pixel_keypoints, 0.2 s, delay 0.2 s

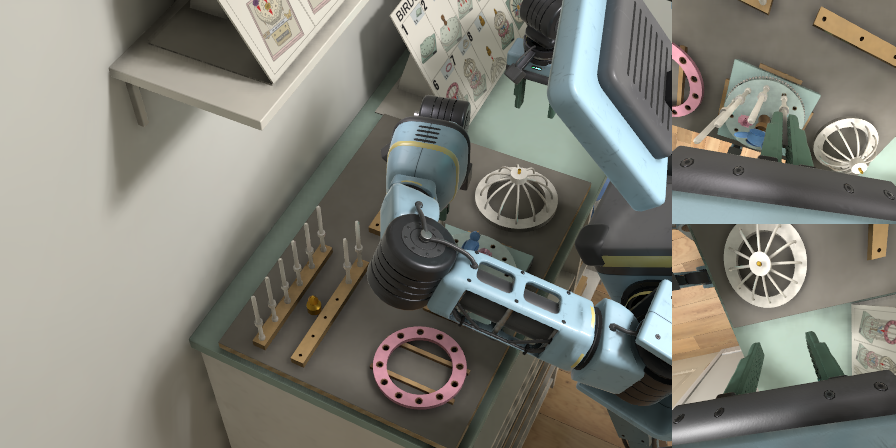R 359 -214 1735, 6 64 77, -87 -34 35, 52. L 178 -23 1623, 7 64 76, 34 -73 59, 6. Base. Camera 2196, -6 -64 -77

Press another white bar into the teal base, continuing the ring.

R704245500 L605411505605477503602491506
